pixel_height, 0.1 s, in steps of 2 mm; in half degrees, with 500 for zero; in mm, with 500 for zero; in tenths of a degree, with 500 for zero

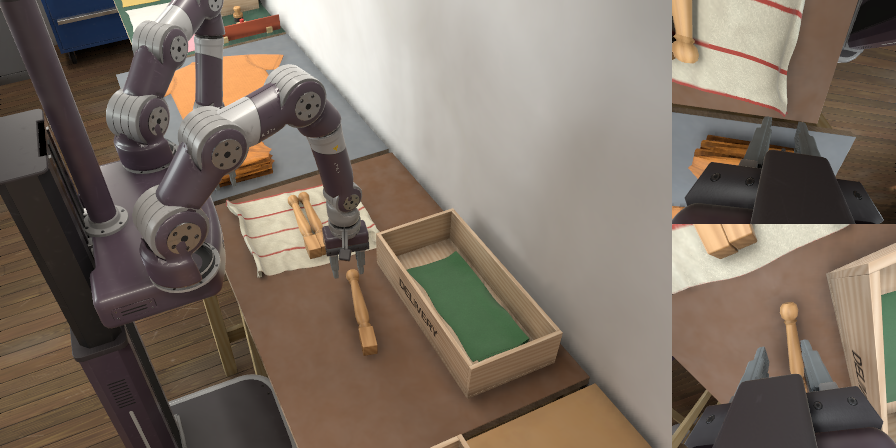R -37 1036 1014, 0 100 1, 98 0 18, 47. L -366 1032 1358, -1 100 0, -93 -1 -36, 35. Base. Camera 1923, -4 66 75, 100 6 0

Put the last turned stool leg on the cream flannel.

R356282444499503500500 L224181446 B500500500
